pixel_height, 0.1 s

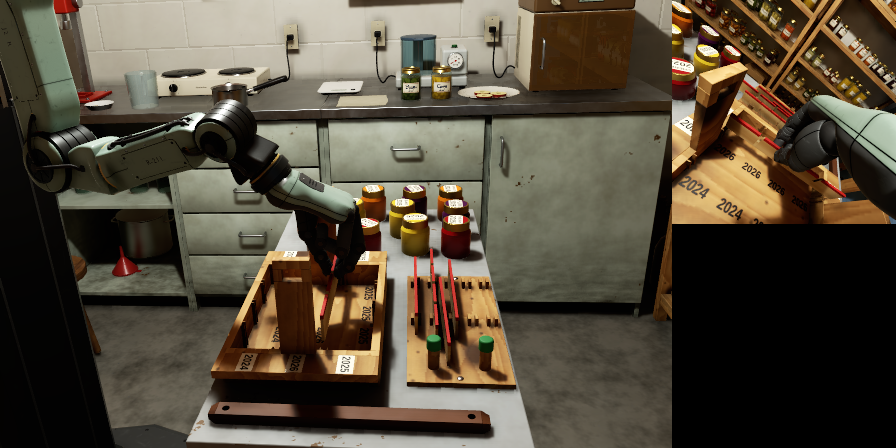R -25 427 869, 7 100 0, 100 -7 -4, 0, tips 19 47 149, 31 65 150, 7 64 150, -14 51 67. Base. Camera 531, -2 38 92, 100 5 0

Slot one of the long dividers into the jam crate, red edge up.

R332264101496501501501t503524491i498489495m500487493r500500500 B500500500
